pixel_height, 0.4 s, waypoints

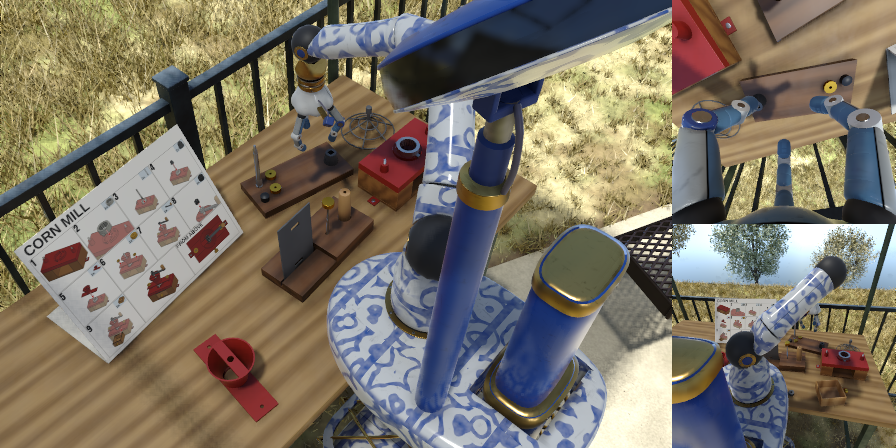R -50 1057 1137, 1 100 1, -100 1 10, 66, tips 0 -41 147, 36 21 146, -36 21 147. Base. Camera 1233, 0 77 64, 100 0 0

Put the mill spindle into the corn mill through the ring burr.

R251138186500500500501t500500500i500500500m500501500 B500500500
